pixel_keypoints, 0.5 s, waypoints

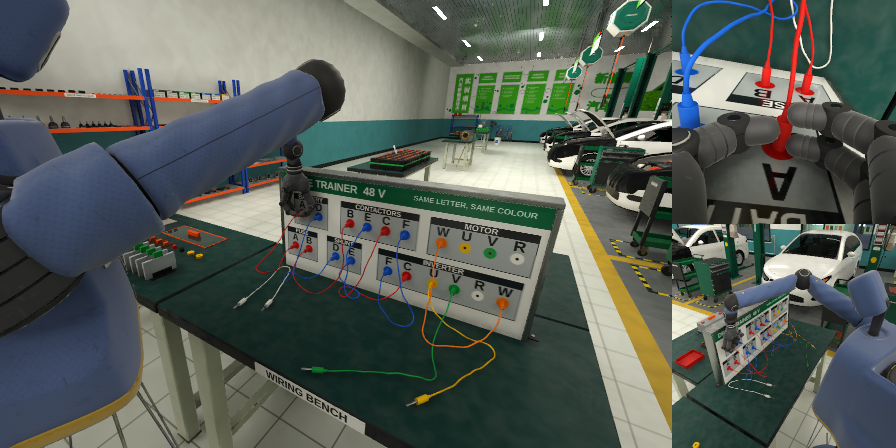R -147 -35 1211, 4 89 45, -91 -16 39, 5, tips 0 -15 159, 15 12 159, -15 13 161. Base. Camera 642, 1 -94 -34

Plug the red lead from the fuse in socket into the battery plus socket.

R456438480464483477454481484t500491499i500512501m500511499 B500500500
